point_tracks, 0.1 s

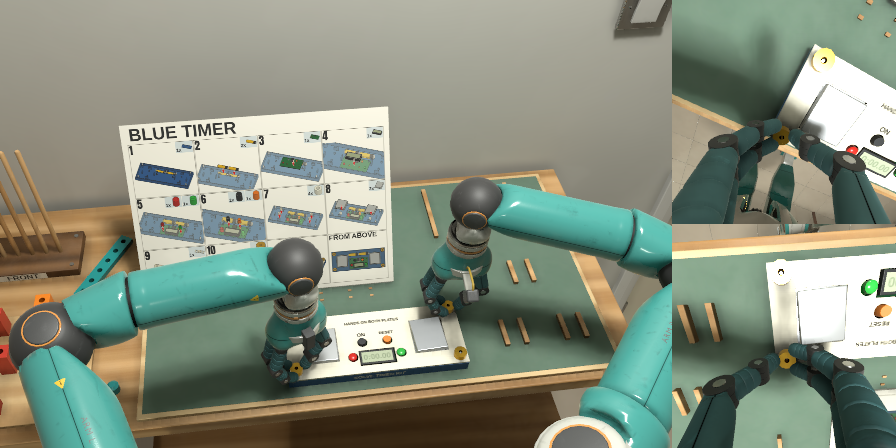R 185 128 1142, -3 67 74, -99 6 -10, 9, tips 0 -13 145, 12 13 146, -12 13 146. L -58 212 1064, -3 68 74, 86 -36 36, 8, tips 0 13 145, 12 -11 147, -12 -13 147. Base. Camera 985, 1 -67 -74
0: (461.9, 255.2, 1.053)
1: (458.4, 301.8, 1.143)
2: (440.9, 303.0, 1.141)
3: (0.000, -0.013, 0.145)
4: (0.012, 0.013, 0.146)
5: (-0.012, 0.013, 0.146)
10: (295.3, 318.0, 0.976)
11: (304.6, 360.1, 1.069)
12: (288.1, 368.2, 1.059)
13: (0.000, 0.013, 0.145)
14: (0.012, -0.011, 0.147)
15: (-0.012, -0.013, 0.147)
base: (0.000, 0.000, 0.000)

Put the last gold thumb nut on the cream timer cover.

0: (461.4, 256.8, 1.051)
1: (455.2, 305.3, 1.139)
2: (443.3, 301.2, 1.143)
3: (0.000, -0.001, 0.140)
4: (0.012, 0.005, 0.143)
5: (-0.012, 0.003, 0.142)
10: (295.8, 319.5, 0.974)
11: (303.3, 364.7, 1.064)
12: (290.0, 365.0, 1.063)
13: (0.000, 0.001, 0.140)
14: (0.012, -0.003, 0.144)
15: (-0.012, -0.003, 0.143)
